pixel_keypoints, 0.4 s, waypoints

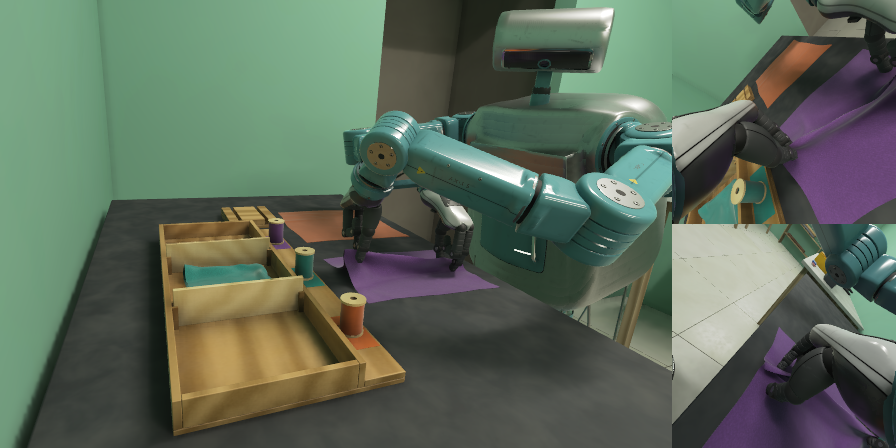R 213 71 790, -7 96 28, 35 28 -89, 14, tips 15 23 124, 16 61 125, 7 43 74. L 37 48 712, -7 96 27, 36 28 -89, 0, tips 16 -40 125, 19 -53 126, 6 -45 63. Base. Camera 1087, 7 -96 -28

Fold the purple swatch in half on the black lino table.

R620465501606553497615561504t500502499i501492501m500500500 L527438500t500487495i501513495m500500501 B500500500
